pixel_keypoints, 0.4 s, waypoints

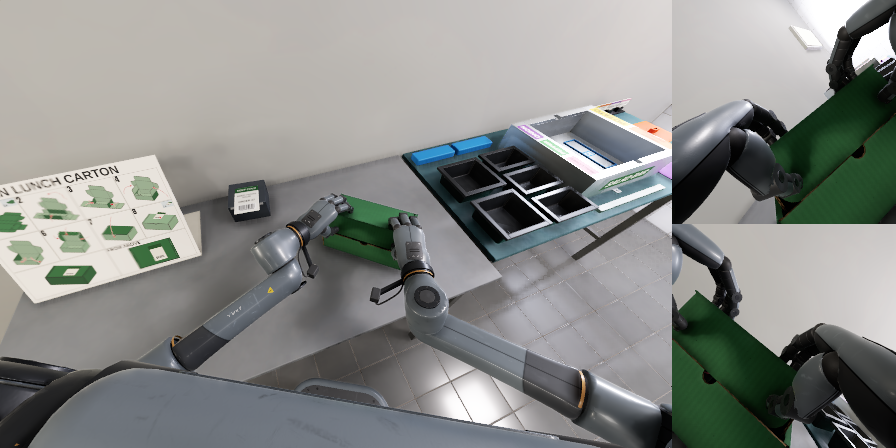R 153 31 630, 2 -9 100, 1 -100 -9, 42, tips 17 20 123, 27 79 125, 6 77 124, -15 75 121. L 12 -11 667, 44 6 90, -48 86 18, 47, tips 17 -17 124, 27 -82 125, 6 -78 124, -15 -75 121. Base. Head 8 52. Camera 1444, 0 -61 -79

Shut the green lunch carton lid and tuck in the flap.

R569531507557531504557507507t500504500i500497500m500498500r500497500 L482490506500506502507484507t500494499i500504500m500504499r500501500 B500500500
